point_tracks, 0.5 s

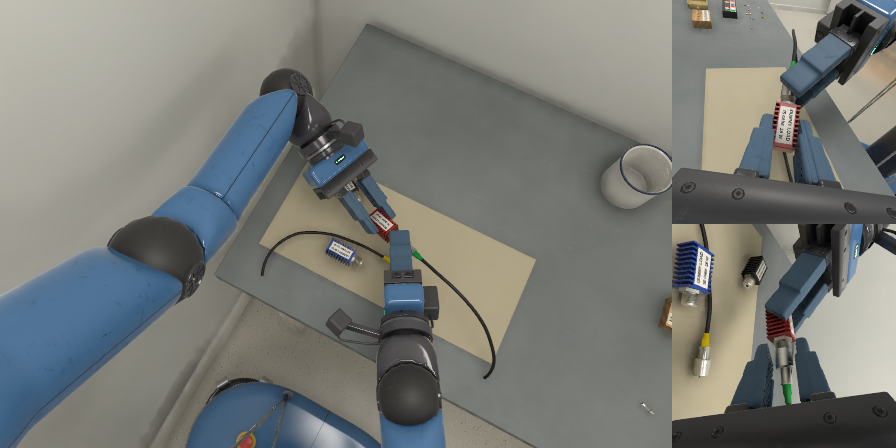R 92 33 787, 2 -77 63, -9 -63 -77, 26. L 62 -8 813, 59 78 20, -75 63 -21, 24. Base. Camera 871, 0 -31 -95
0: (403.2, 318.7, 0.711)
1: (398.6, 254.9, 0.805)
2: (398.5, 235.7, 0.769)
10: (328.9, 153.4, 0.790)
11: (365.8, 227.2, 0.809)
12: (387.5, 208.8, 0.818)
base: (0.000, 0.000, 0.000)

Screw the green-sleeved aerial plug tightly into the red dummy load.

0: (403.5, 318.6, 0.711)
1: (398.6, 249.6, 0.795)
2: (398.7, 241.2, 0.780)
10: (328.8, 153.3, 0.789)
11: (371.8, 222.1, 0.811)
12: (381.6, 213.7, 0.815)
